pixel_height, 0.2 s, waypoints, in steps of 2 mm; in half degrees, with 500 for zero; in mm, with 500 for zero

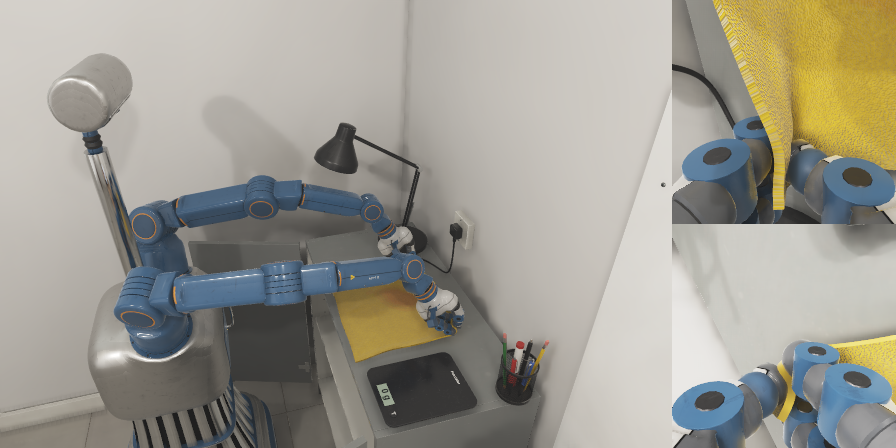R 271 911 945, 59 81 -6, -77 58 27, 0, tips 0 -8 116, 16 8 120, -18 7 119. L 190 905 1223, 54 84 -1, -84 54 -10, 0, tips 0 8 116, 18 -7 119, -18 -9 120. Camera 1760, -2 53 85, 100 4 0

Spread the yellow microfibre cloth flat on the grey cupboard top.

R455321425500500498500t500511493i499492496m503493497 L409257427500500499500t500490493i498506496m503508495
